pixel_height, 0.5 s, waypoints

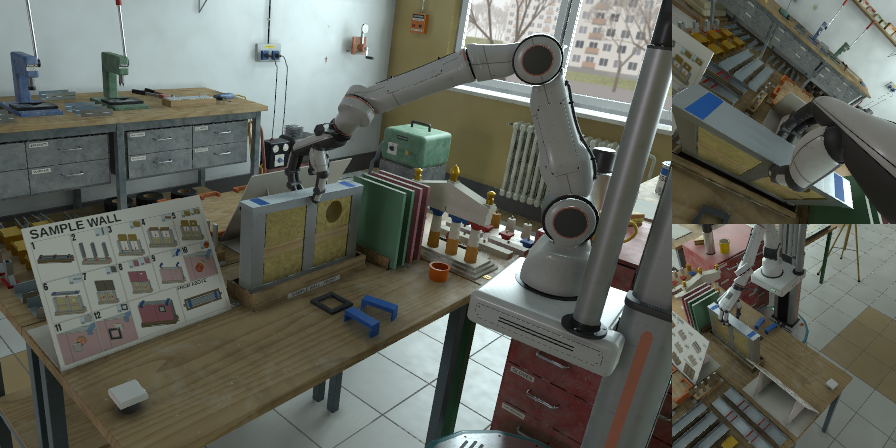R -36 492 1468, -2 100 -1, -70 -1 71, 49, tips 21 30 177, 34 101 178, 9 101 178, -14 60 80, -31 59 72. Base. Camera 759, 3 36 93, 100 -9 0

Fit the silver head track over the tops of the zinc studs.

R305193262501500498485t502519496i499489498m500492498r500500500l501500501 B500500500
